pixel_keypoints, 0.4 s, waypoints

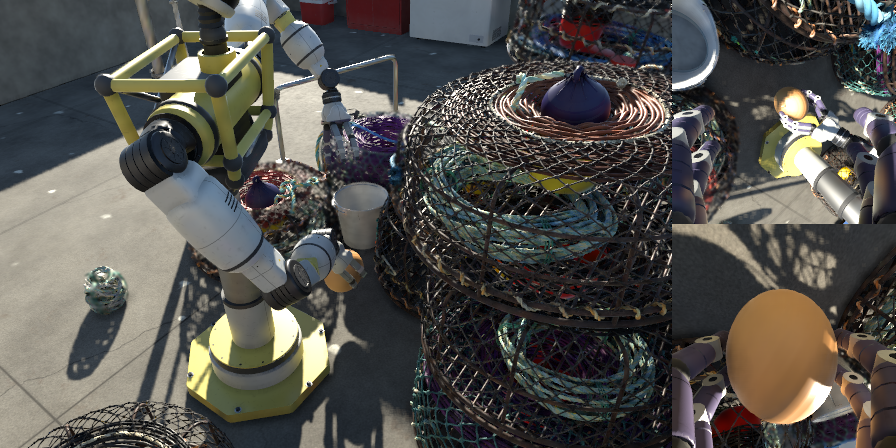R 27 193 2276, 22 39 89, -76 -50 41, 147, tips 29 -89 237, 29 83 238, -29 83 239, -29 -88 239. L 24 -288 2299, 16 98 12, 28 7 -96, 202, tips 30 116 235, 29 -116 234, -29 -116 235, -29 115 235. Camera 1676, -7 -82 -57

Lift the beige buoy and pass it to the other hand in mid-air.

R499530499520547509493519496t500513501i500479501m500483501r500521501 L500359500512398500497402500i500500500m500500500r500500500
